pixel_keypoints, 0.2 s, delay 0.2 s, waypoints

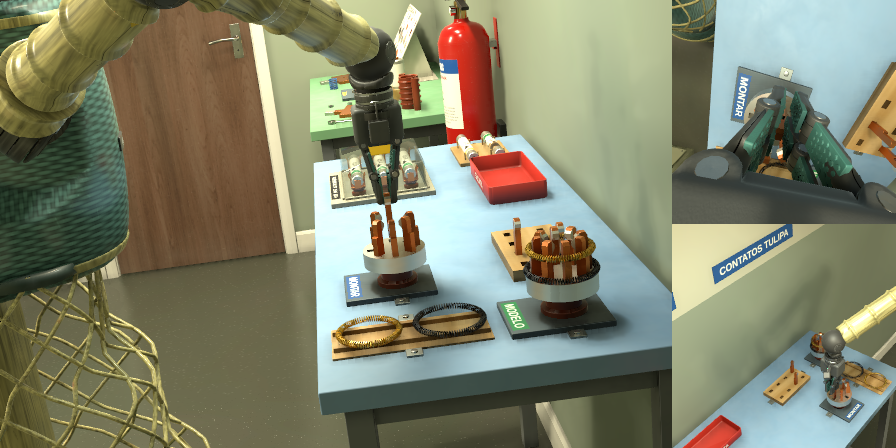R 83 -57 1627, 13 94 31, 99 -13 -2, 9. Base. Camera 1493, -13 -94 -31

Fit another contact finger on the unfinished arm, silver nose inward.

R540351502543455501555452502 B501500500
